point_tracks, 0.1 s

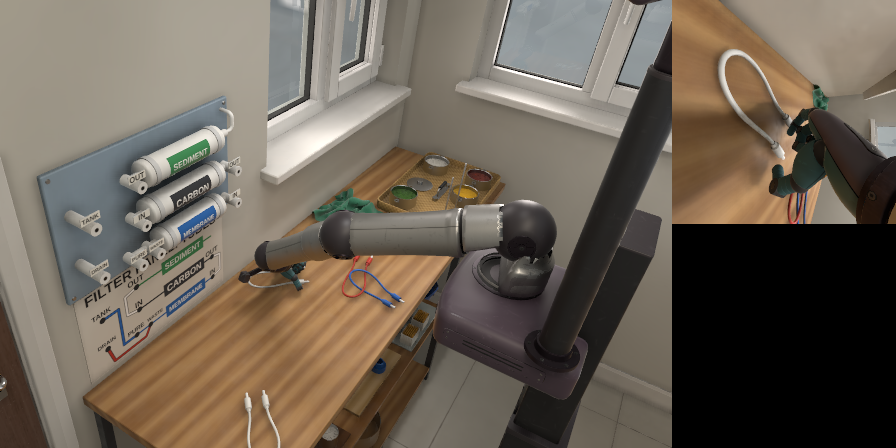R -107 163 1680, 47 66 58, -19 -57 80, 33, tips 16 14 110, 16 79 110, 6 44 74, -10 40 66, -22 39 60. Camera 1108, 9 -82 -57
0: (276.9, 252.7, 1.610)
1: (299.9, 284.6, 1.658)
2: (297.4, 273.0, 1.701)
3: (0.016, 0.014, 0.110)
4: (0.016, 0.079, 0.110)
5: (0.006, 0.044, 0.074)
6: (-0.010, 0.040, 0.066)
7: (-0.022, 0.039, 0.060)

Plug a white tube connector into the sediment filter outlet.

0: (278.4, 254.3, 1.614)
1: (301.1, 285.4, 1.664)
2: (299.0, 275.0, 1.702)
3: (0.016, 0.019, 0.106)
4: (0.016, 0.075, 0.107)
7: (-0.021, 0.039, 0.060)
